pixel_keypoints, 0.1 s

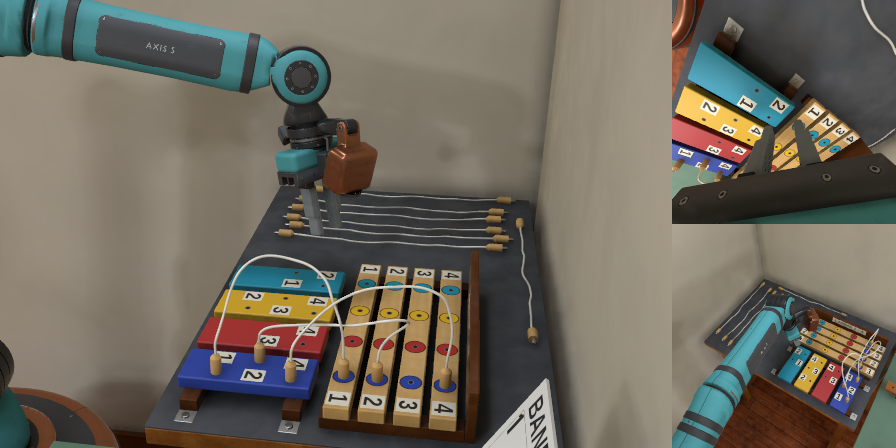R -16 -1 1209, 16 95 26, 74 -29 61, 27. Base. Camera 642, 0 -90 -43

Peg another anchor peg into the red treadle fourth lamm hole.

R473366531471483538490469541 B500500500
